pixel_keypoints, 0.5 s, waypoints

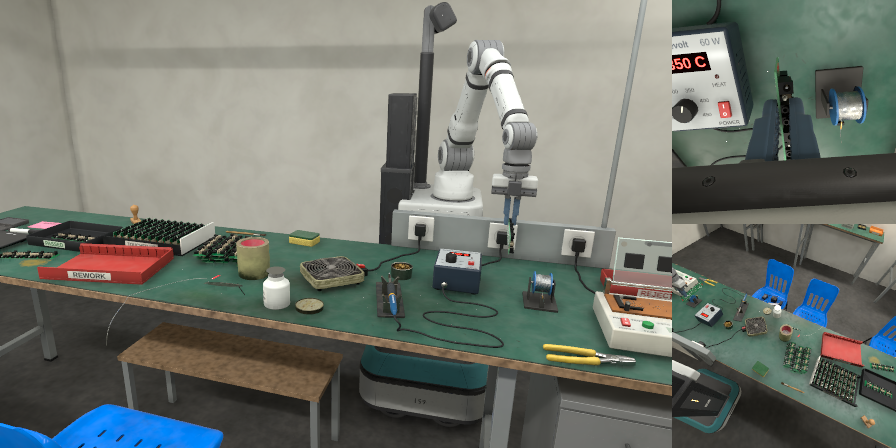R 470 -10 1298, -1 96 28, 95 9 -29, 8. Base. Camera 569, 0 -95 -30

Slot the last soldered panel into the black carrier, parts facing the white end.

R677428500667492499675494501 B466500500
